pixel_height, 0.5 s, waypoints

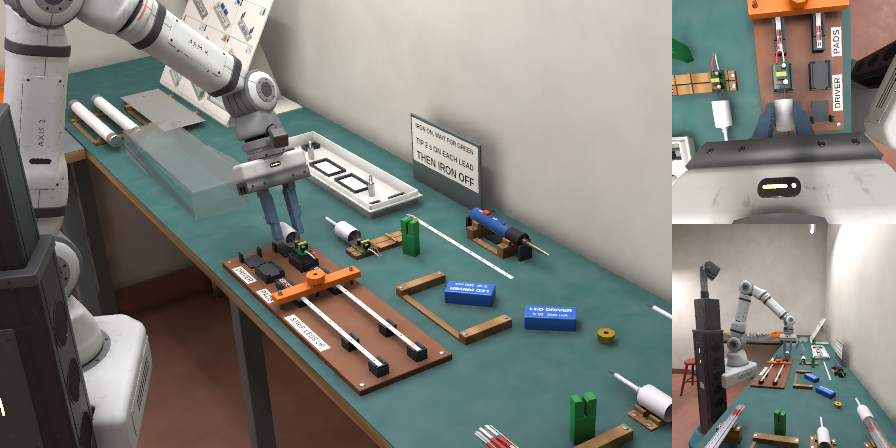R -136 709 1461, 19 91 -36, -87 -1 -50, 26. Base. Camera 761, -4 43 90, 100 8 0

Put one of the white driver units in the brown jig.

R287238037500500499475 B500500500
